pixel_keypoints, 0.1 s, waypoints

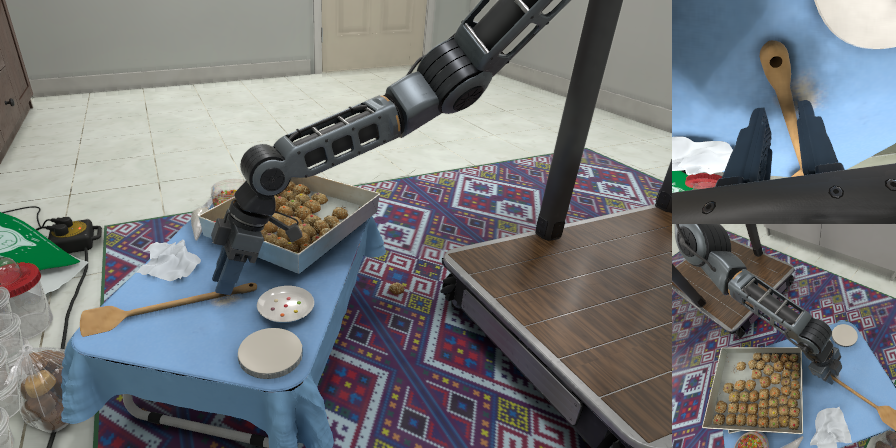R -203 103 887, -39 86 33, 35 47 -81, 26. Camera 769, 0 -87 -49

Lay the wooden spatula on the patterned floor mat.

R410505499386579499390602499
